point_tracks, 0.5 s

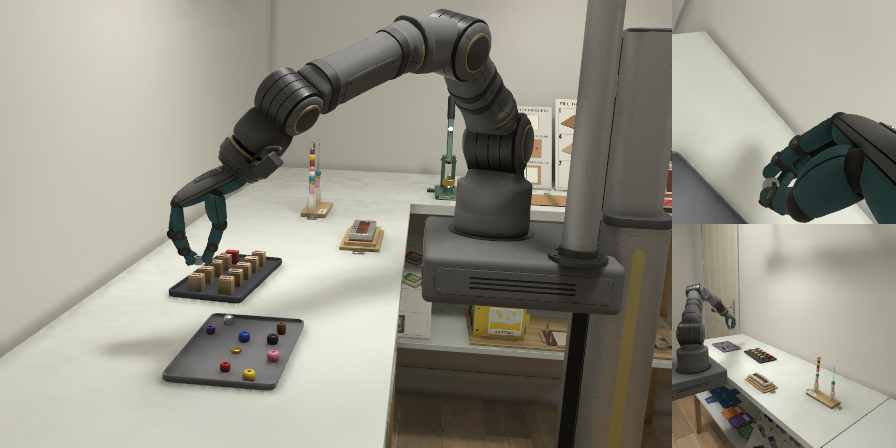R -169 37 876, -4 97 23, -100 -5 6, 6, tips 12 29 105, 20 47 106, 6 48 105. Base. Camera 1174, 3 -97 -23
0: (196.7, 156.0, 0.849)
1: (207.8, 253.8, 0.875)
2: (187.2, 252.7, 0.877)
3: (0.012, 0.029, 0.105)
4: (0.020, 0.047, 0.106)
5: (0.006, 0.048, 0.105)
base: (0.000, 0.000, 0.000)

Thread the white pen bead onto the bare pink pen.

0: (192.7, 82.0, 0.956)
1: (200.9, 171.3, 0.981)
2: (186.9, 170.5, 0.984)
3: (0.013, 0.033, 0.104)
4: (0.019, 0.045, 0.105)
5: (0.006, 0.047, 0.105)
